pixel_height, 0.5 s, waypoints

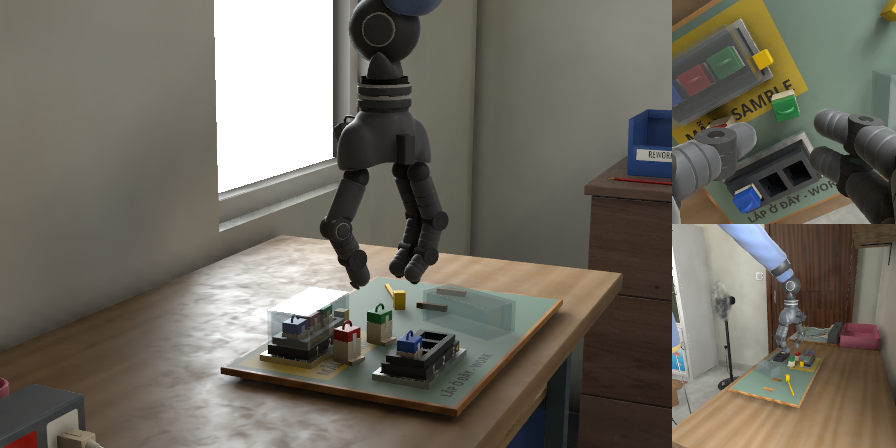R 54 296 1142, 1 100 0, 85 0 53, 40, tips 0 -32 177, 15 31 178, -15 31 179. Camera 406, 0 21 98, 100 0 0

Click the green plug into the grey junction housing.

R383271102500500500499t500501500i500499500m500498500
